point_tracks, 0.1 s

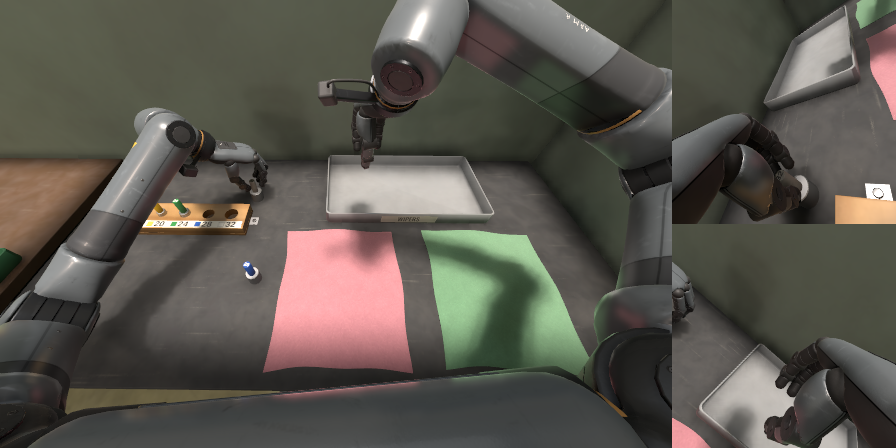R 53 -137 445, 0 61 80, -8 -79 60, 34, tips 17 21 124, 26 72 125, 6 72 125, -15 73 121. L -218 -108 617, 7 57 82, -83 49 -27, 20, tips 17 -28 124, 25 -65 125, 6 -65 124, -14 -63 121. Base. Camera 1283, 0 -61 -80
0: (370.5, 83.1, 0.349)
1: (365.1, 160.1, 0.428)
2: (360.9, 142.9, 0.461)
3: (0.017, 0.021, 0.124)
4: (0.026, 0.072, 0.125)
5: (0.006, 0.072, 0.125)
6: (-0.015, 0.073, 0.121)
10: (233.3, 144.0, 0.519)
11: (245.5, 185.7, 0.612)
12: (259.5, 179.0, 0.622)
13: (0.017, -0.028, 0.124)
14: (0.025, -0.065, 0.125)
15: (0.006, -0.065, 0.124)
16: (-0.014, -0.063, 0.121)
base: (0.000, 0.000, 0.000)

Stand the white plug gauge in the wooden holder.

0: (370.6, 83.1, 0.349)
1: (365.2, 160.1, 0.429)
2: (360.9, 143.0, 0.461)
4: (0.026, 0.072, 0.124)
10: (234.0, 144.9, 0.521)
11: (246.5, 186.1, 0.615)
12: (259.6, 179.7, 0.625)
13: (0.017, -0.026, 0.123)
14: (0.024, -0.059, 0.125)
15: (0.006, -0.060, 0.124)
16: (-0.014, -0.058, 0.121)
